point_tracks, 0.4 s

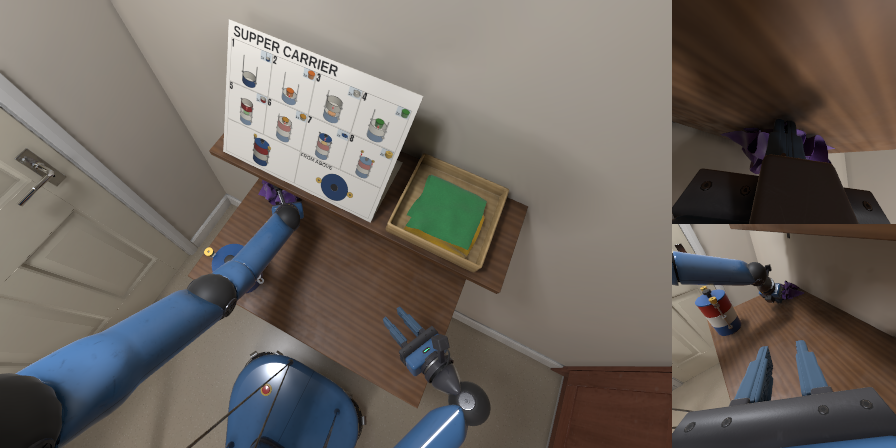R 140 225 777, -52 -54 67, 83 -51 23, 31. L -164 -59 1134, -12 -20 97, -98 16 -8, 2. Base. Camera 1037, 2 -40 -92
0: (429.8, 358.6, 0.697)
1: (385.4, 323.9, 0.771)
2: (402.3, 311.5, 0.783)
10: (286.9, 212.0, 1.017)
11: (284.7, 206.5, 1.133)
12: (291.0, 205.6, 1.135)
base: (0.000, 0.000, 0.000)

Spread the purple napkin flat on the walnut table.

0: (429.9, 358.3, 0.698)
1: (385.6, 323.6, 0.772)
2: (402.4, 311.2, 0.784)
10: (287.1, 212.6, 1.014)
11: (284.8, 207.0, 1.129)
12: (291.5, 205.9, 1.131)
